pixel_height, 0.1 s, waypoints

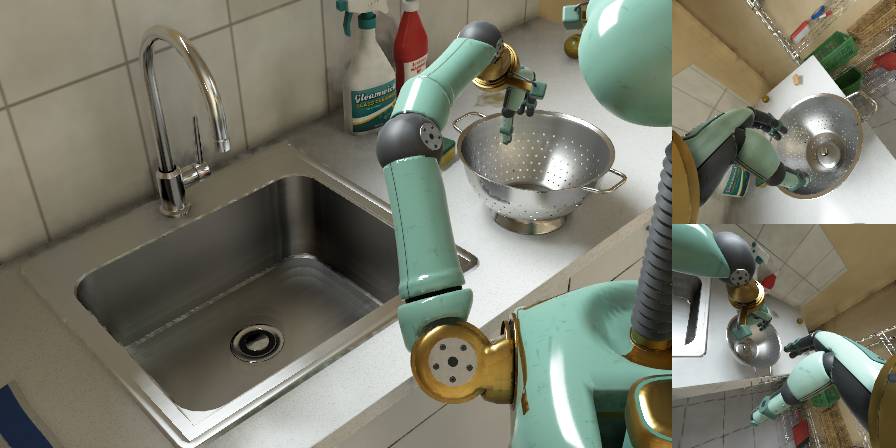R 291 480 904, 0 100 0, 8 0 100, 81, tips 13 -10 103, 18 89 104, 3 90 105. L 225 617 1056, 7 100 7, -51 10 -86, 60, tips 12 -3 104, 18 -76 105, 3 -76 105. Camera 999, -3 60 80, 100 5 0

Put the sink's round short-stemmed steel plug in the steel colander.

R602081520500500500500 L513120389500499500507t500504500i500496500m500496500
